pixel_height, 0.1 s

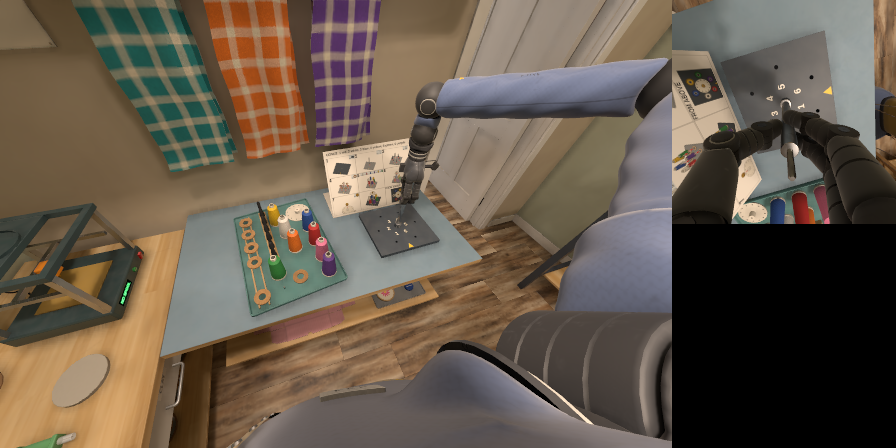R 271 579 679, 0 100 0, -2 0 -100, 0, tips 0 -12 176, 15 7 176, -15 14 177. Base. Camera 764, 0 73 68, 100 1 0

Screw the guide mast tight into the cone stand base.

R404197185500548500499t500523488i500484492m500481492 B500500500
